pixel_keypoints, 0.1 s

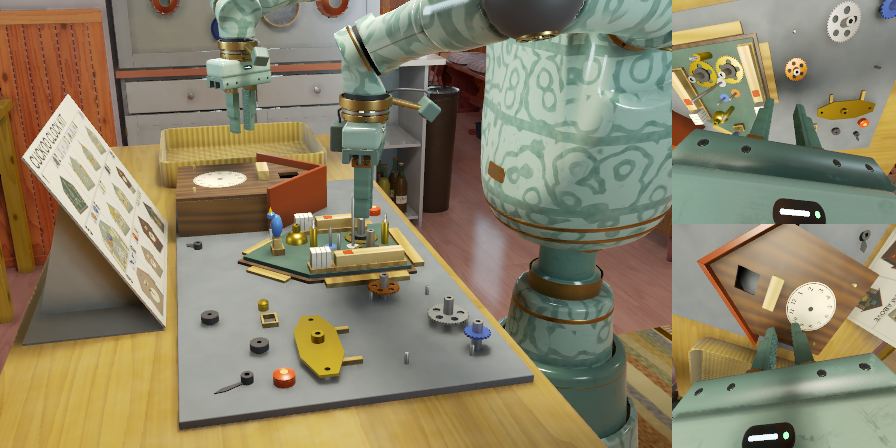R -172 -181 1291, 0 93 36, -69 27 -68, 21. L 38 -27 976, -1 93 36, -15 36 -92, 28. Base. Camera 475, -1 -93 -36

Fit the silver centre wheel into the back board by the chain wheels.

R402252500 L562359464556500463564480468 B500500500
